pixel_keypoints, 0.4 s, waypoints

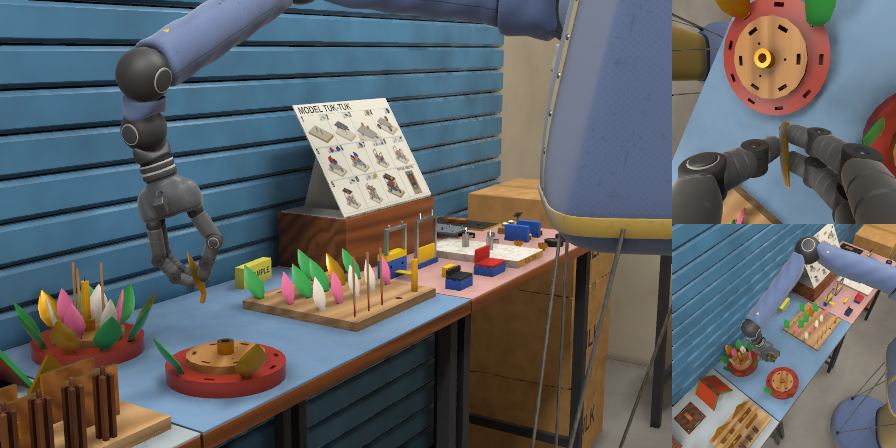R -245 86 1545, 29 93 22, -95 27 12, 1, tips 0 -13 176, 15 10 178, -15 10 177. Base. Camera 503, -1 -98 -19

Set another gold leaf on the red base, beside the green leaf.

R310534448337632451328636450t500512495i500491497m500490496 B500500500
